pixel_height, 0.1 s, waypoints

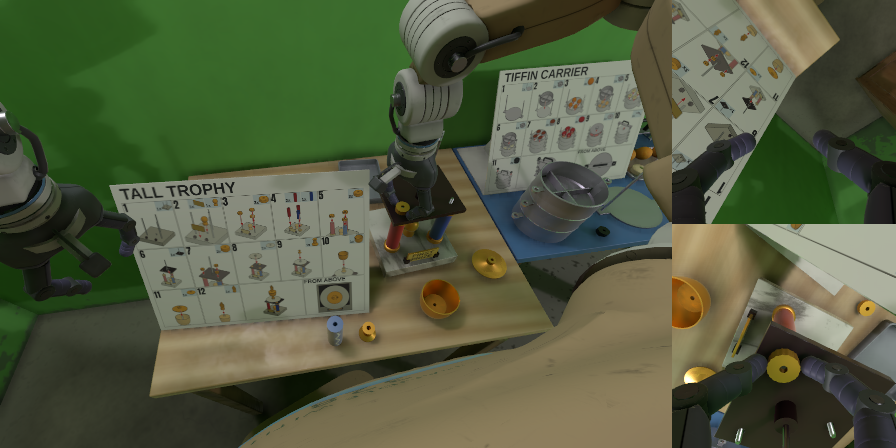R 126 444 365, 6 100 6, -62 -1 79, 26, tips 0 -21 146, 0 21 147. L -302 352 188, -18 98 12, -52 1 -85, 45, tips 0 31 146, 0 -30 146. Base. Camera 623, 0 81 59, 100 0 0

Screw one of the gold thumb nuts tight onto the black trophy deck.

R402205178500500500504t500498500i500502500 L102265270499500500501i500500500 B500500500
